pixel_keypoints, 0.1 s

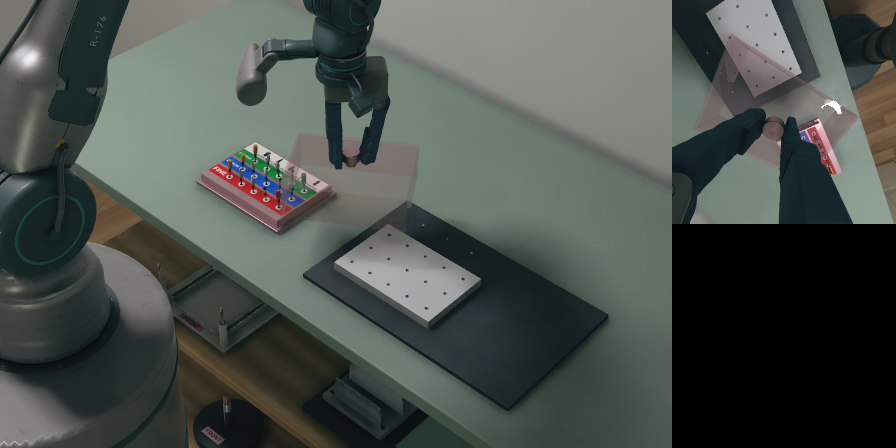R 8 -95 1557, 0 77 64, -100 4 -5, 24. Camera 1081, 1 -77 -64

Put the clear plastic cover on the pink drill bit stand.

R476266518484374516470372519
